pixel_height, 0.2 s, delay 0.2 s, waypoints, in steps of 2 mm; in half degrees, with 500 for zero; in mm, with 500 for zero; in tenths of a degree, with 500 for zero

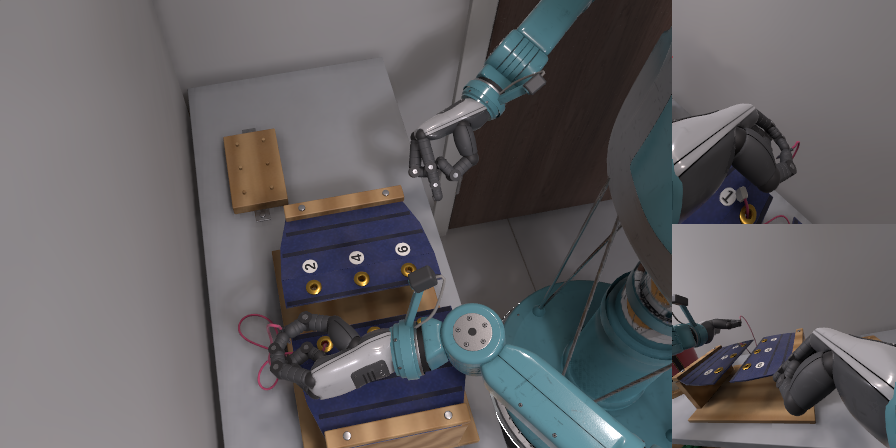R 120 774 521, -8 50 -86, -99 -11 2, 0, tips 21 44 80, 17 47 124, 6 44 74. L -87 725 293, -79 27 55, 58 0 82, 0, tips 17 -38 107, 20 -50 108, 7 -45 62. Base. Camera 1674, -2 85 52, 100 3 0

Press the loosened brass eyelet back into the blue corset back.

R422194463532491503500t501501501i500501500m500500500 L279344476501505501501t500491495i502511492m500500500 B500500500
